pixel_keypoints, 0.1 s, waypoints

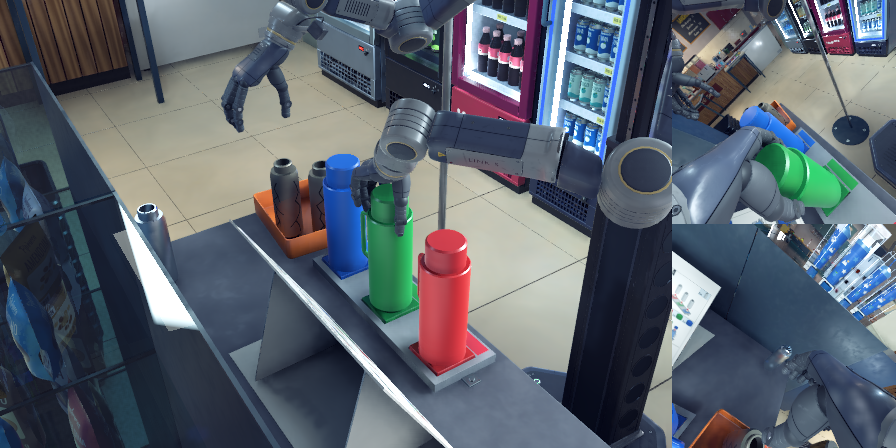R -137 -197 1286, 6 83 55, -88 30 -37, 79, tips 15 0 124, 21 94 125, 4 93 125, -12 94 122, -28 94 107. L 90 -16 1157, 6 83 55, 31 51 -80, 69, tips 14 -4 125, 21 -89 126, 4 -88 125, -13 -82 122, -28 -84 109. Base. Camera 844, -6 -83 -55

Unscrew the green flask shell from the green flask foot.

R418247500451331500399350500t500500500i500500500m500500500r500500500l500501500 L552389500573494514535475486t503476499i499515500m501508499r500500500
